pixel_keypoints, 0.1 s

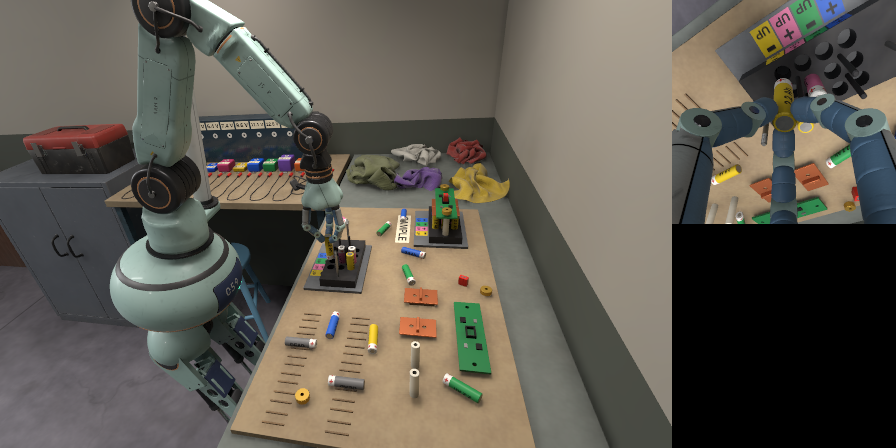R -21 28 898, 10 86 50, 94 -24 22, 13, tips 0 -14 146, 13 7 146, -13 7 146. Base. Camera 1455, -9 -86 -50

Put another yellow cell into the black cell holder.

R485452502487519503494516500t500509496i489494494m511493494
